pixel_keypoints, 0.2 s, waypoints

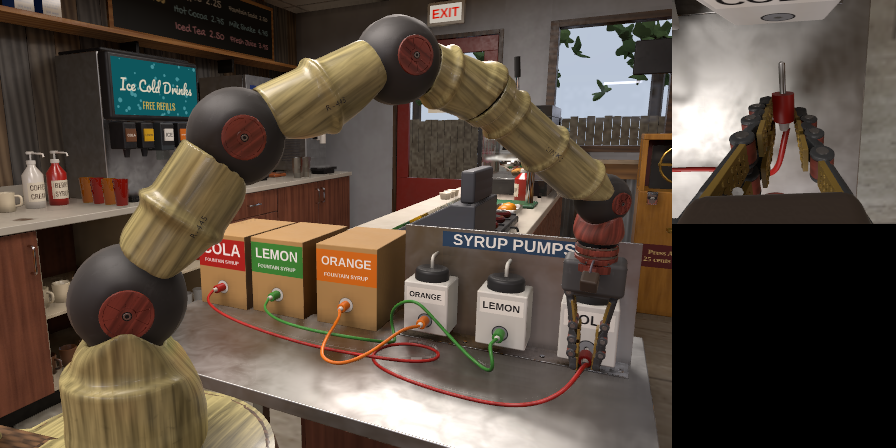R 432 228 867, 3 97 26, 87 10 -48, 20. Base. Camera 1264, -1 -98 -18

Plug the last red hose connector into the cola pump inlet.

R753609522741701515753705526 B500500500
